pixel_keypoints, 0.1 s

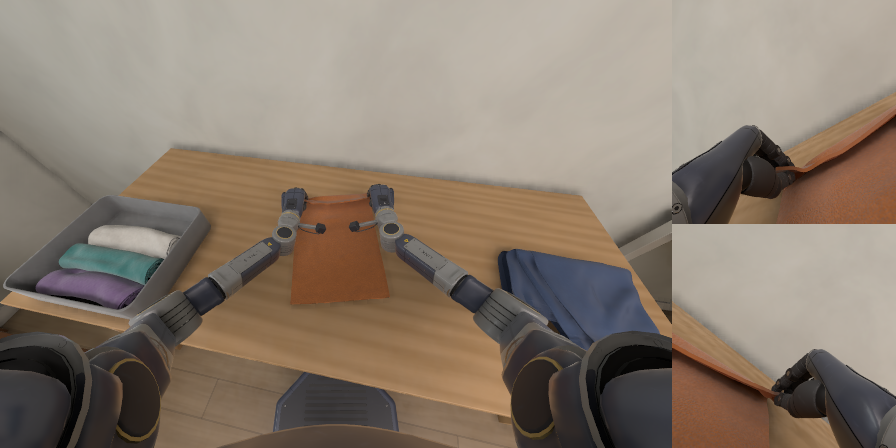R 130 -101 817, -4 -12 99, -3 -99 -12, 0, tips 14 42 125, 25 51 126, 4 52 127, -13 47 122, -28 49 109. L -115 -90 821, 10 -11 99, 3 99 11, 0, tips 16 -39 125, 22 -50 126, 4 -51 127, -13 -47 122, -27 -49 109. Base. Head 0 52. Camera 1425, 0 -62 -79

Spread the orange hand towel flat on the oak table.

R542461502534465502534457502t504531486i494484493m501489494r500500500l501500500 L459462500t502471487i497519492m501511494r500500500l500500500 B500500500 E501500
